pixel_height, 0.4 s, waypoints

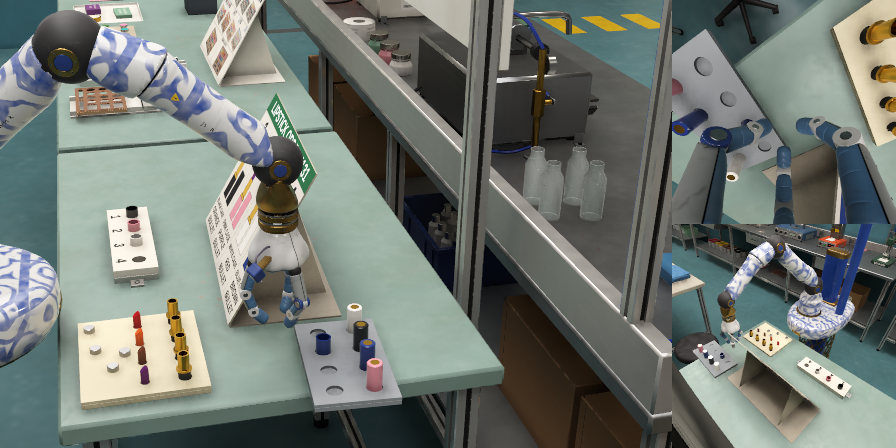R -84 799 1368, -1 100 1, -66 -1 75, 33, tips 0 -24 146, 21 12 147, -21 12 147. Base. Camera 883, 0 43 90, 100 0 0

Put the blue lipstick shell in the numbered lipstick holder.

R321317072500501500501t500500500i500500500m500500500 B500500500
